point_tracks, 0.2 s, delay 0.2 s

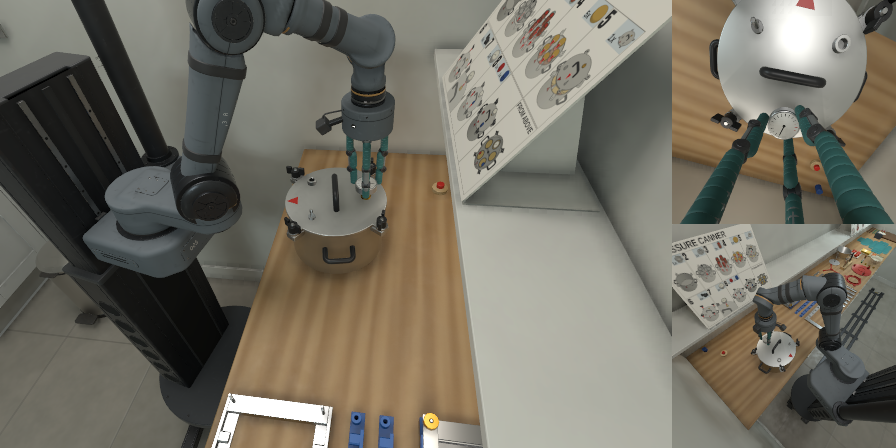R 67 -93 827, 4 70 72, -82 -38 42, 48. Base. Camera 712, -4 -70 -72
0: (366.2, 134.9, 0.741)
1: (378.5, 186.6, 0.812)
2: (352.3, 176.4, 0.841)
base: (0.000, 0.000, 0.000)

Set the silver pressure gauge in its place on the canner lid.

0: (366.3, 135.0, 0.740)
1: (367.4, 190.7, 0.804)
2: (363.1, 172.6, 0.849)
